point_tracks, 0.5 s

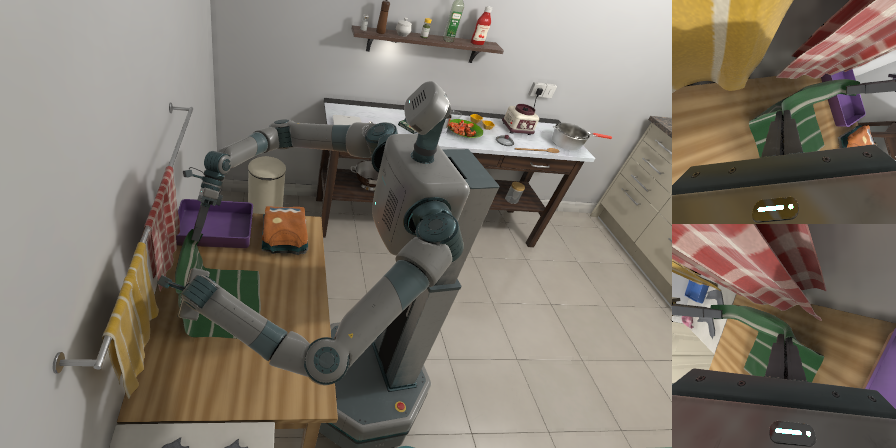R -467 43 1470, -28 96 -2, -38 -10 92, 2. L -436 207 1287, -44 16 89, 18 -95 26, 2. Base. Camera 1238, 13 -75 -65
0: (205.0, 201.5, 1.472)
1: (195.0, 236.4, 1.460)
2: (194.4, 235.6, 1.480)
10: (191.4, 293.3, 1.181)
11: (186.3, 290.2, 1.290)
12: (184.3, 297.7, 1.284)
base: (0.000, 0.000, 0.000)

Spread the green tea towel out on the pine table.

0: (202.9, 205.1, 1.483)
1: (192.6, 239.7, 1.471)
2: (192.1, 238.9, 1.491)
10: (188.5, 297.5, 1.188)
11: (183.4, 294.4, 1.297)
12: (181.4, 301.8, 1.291)
